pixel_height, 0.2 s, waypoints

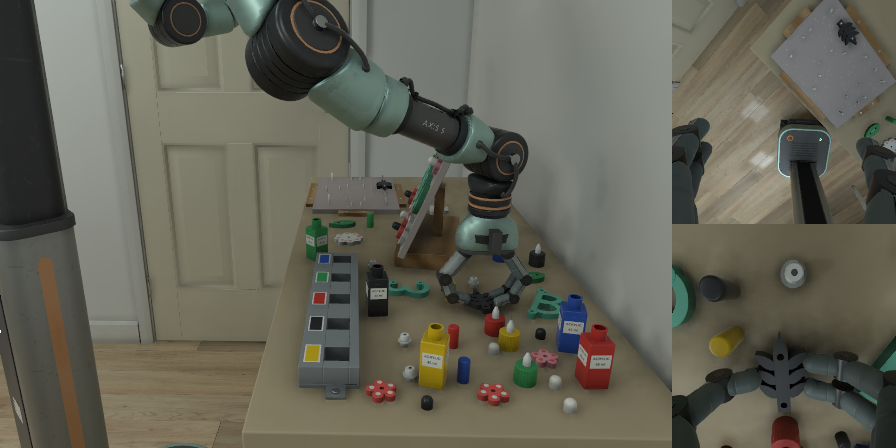R 219 411 796, 0 100 0, 100 0 7, 32, tips 0 -26 129, 12 23 130, -12 23 130. L -94 133 1447, 0 100 0, 66 0 -75, 126, tips 0 75 145, 12 -74 147, -12 -74 147. Base. Camera 420, 0 33 94, 100 0 0

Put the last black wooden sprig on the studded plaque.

R482284040500501500486t500504499i500497499m500497499 L297076287 B500500500
